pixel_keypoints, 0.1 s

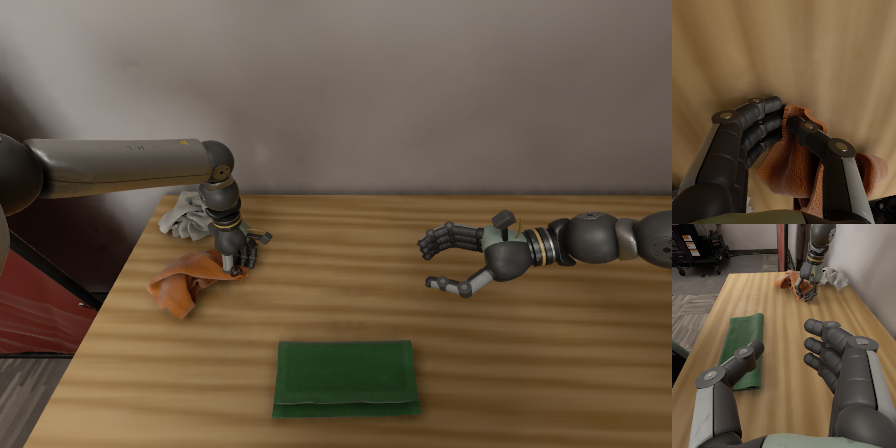R 170 71 525, -91 22 35, 5 -80 60, 47, tips 0 -33 145, 23 31 147, 0 32 146, -23 31 147. L -244 106 764, -3 74 67, -24 65 -72, 6, tips 0 14 144, 23 -12 146, 0 -10 146, -23 -10 146. Base. Head 0 49. Camera 1444, 0 -66 -75

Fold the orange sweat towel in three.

R670540500598582503592537497t500500501i500499500m500500500r500499500 L395512500402566504406559497t500496500i500504500m500505500r500505500 B500500500 E500501
